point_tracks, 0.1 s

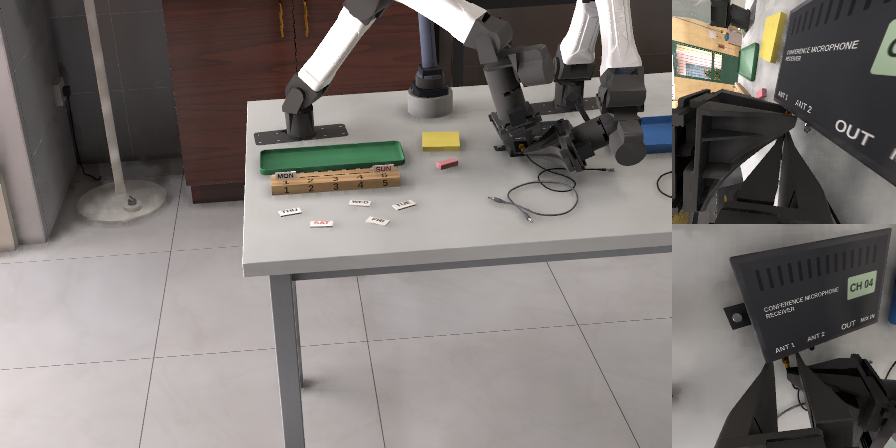R 366 -154 1963, 35 83 43, 94 -33 -11, 28. L 379 -142 1943, -87 40 28, 49 75 45, 4. Camera 1624, -5 -88 -48
0: (503.2, 91.0, 1.912)
1: (508.3, 149.2, 1.966)
2: (531.5, 140.9, 1.960)
10: (586.7, 124.1, 1.910)
11: (531.1, 154.9, 1.949)
12: (526.3, 145.5, 1.938)

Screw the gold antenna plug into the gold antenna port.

0: (503.5, 90.6, 1.911)
1: (508.6, 148.9, 1.965)
2: (532.0, 140.6, 1.959)
10: (586.7, 124.2, 1.909)
11: (530.8, 154.3, 1.948)
12: (526.7, 146.3, 1.939)
